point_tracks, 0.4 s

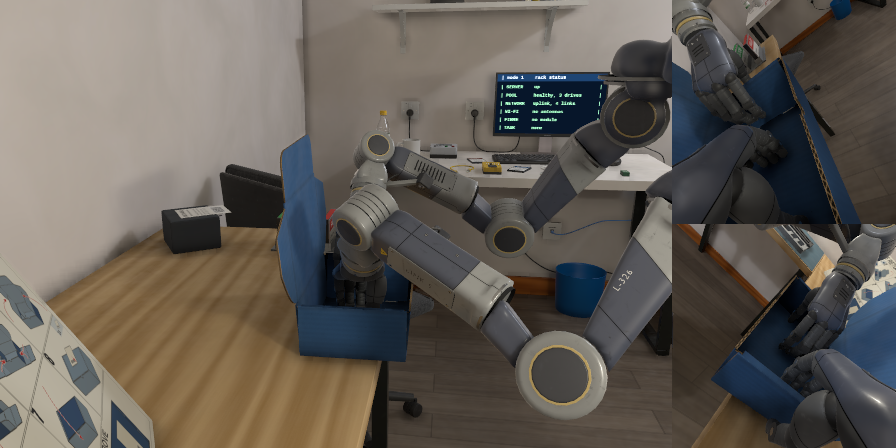R 52 96 1124, -8 96 28, -15 27 -95, 39, tips 16 24 124, 21 80 126, 4 77 125, -12 74 122, -28 72 109. L 52 158 982, 0 96 28, 2 28 -96, 71, tips 15 -4 125, 21 -90 125, 4 -90 125, -12 -93 122, -28 -93 107. Base. Camera 1238, -1 -96 -27
0: (370.1, 212.0, 1.090)
1: (365.6, 270.5, 1.153)
2: (362.1, 282.1, 1.096)
3: (0.016, 0.024, 0.124)
4: (0.021, 0.080, 0.126)
5: (0.004, 0.077, 0.125)
6: (-0.012, 0.074, 0.122)
7: (-0.028, 0.072, 0.109)
10: (369.3, 251.4, 0.948)
11: (370.5, 337.0, 0.938)
12: (366.3, 312.0, 1.025)
13: (0.015, -0.004, 0.125)
14: (0.021, -0.090, 0.125)
15: (0.004, -0.090, 0.125)
16: (-0.012, -0.093, 0.122)
17: (-0.028, -0.093, 0.107)
base: (0.000, 0.000, 0.000)

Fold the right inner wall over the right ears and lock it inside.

0: (368.5, 218.1, 1.097)
1: (365.2, 276.5, 1.157)
2: (361.9, 287.4, 1.105)
3: (0.015, 0.029, 0.124)
7: (-0.028, 0.068, 0.110)
10: (369.2, 257.8, 0.951)
11: (371.0, 343.6, 0.938)
12: (366.9, 318.0, 1.028)
13: (0.015, -0.003, 0.125)
14: (0.020, -0.090, 0.125)
15: (0.004, -0.091, 0.125)
16: (-0.012, -0.092, 0.121)
17: (-0.027, -0.093, 0.108)
